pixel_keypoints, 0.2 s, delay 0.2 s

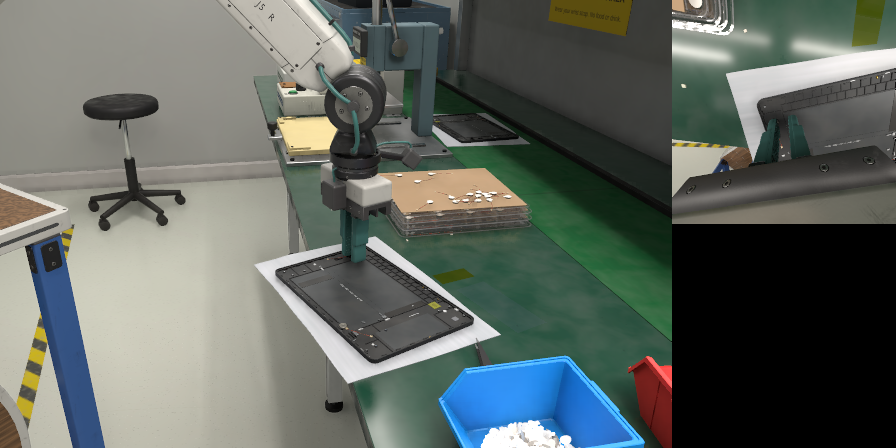R 26 38 879, 0 91 42, 53 36 -77, 14. Camera 418, 0 -91 -41

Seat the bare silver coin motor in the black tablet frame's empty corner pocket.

R519388484510501485524513484
